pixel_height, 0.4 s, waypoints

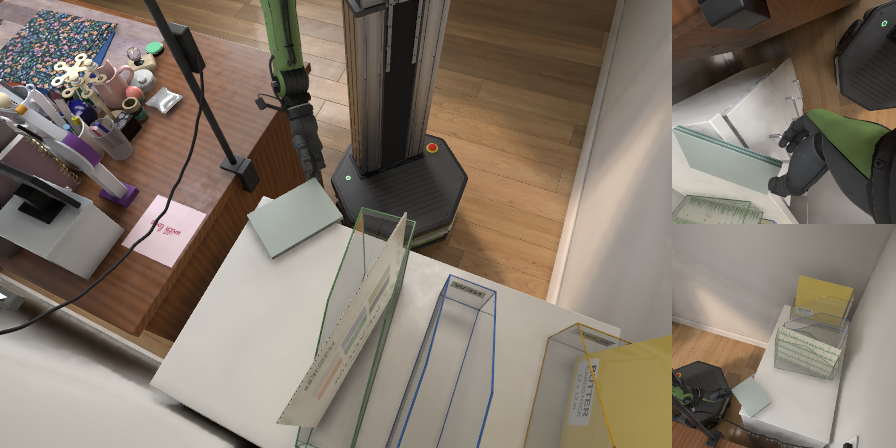R -119 786 535, 25 5 -97, 4 100 6, 48, tips 15 16 125, 23 78 126, 6 78 125, -10 40 66. Camera 794, -7 89 45, 100 8 0

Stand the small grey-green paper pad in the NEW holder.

R309174008499499502491t500505500i500495500m500495500r500500500
